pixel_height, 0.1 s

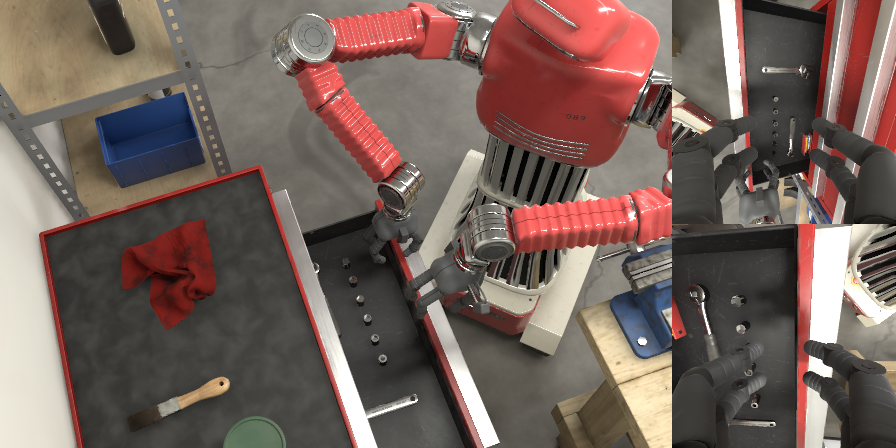R 44 1620 775, -7 99 -10, 95 10 31, 39, tips 19 -27 146, 18 28 146, -18 28 146, -18 -27 146. L 114 1398 561, -33 94 -11, -89 -35 -30, 56, tips 18 36 146, 18 -36 147, -18 -36 147, -18 36 146. Camera 1755, -4 89 46, 100 5 0

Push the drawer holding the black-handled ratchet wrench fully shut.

R410235134502499495501t500500500i500499500m500500500r500500500 L434300357500500500501t500500500i500500500m500500500r500500500
